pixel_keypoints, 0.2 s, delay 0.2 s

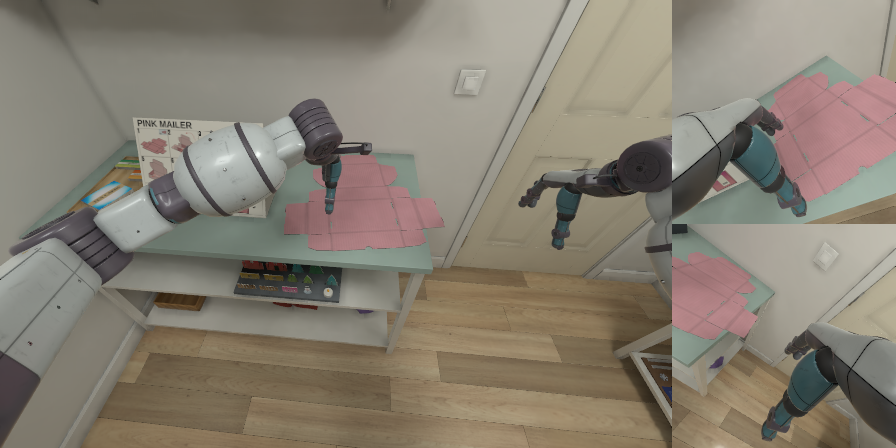R 487 -10 666, 0 74 67, 2 -67 74, 119, tips 21 -14 152, 30 130 154, 6 130 155. L -16 -90 759, 0 73 68, -2 68 -73, 119, tips 21 14 152, 30 -130 154, 6 -130 154. Base. Head 6 47. Camera 1484, 0 -68 -73

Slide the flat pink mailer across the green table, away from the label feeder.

R672407643665492633642446617t500500500i500500500 L475387575477467567479427562 B500500500
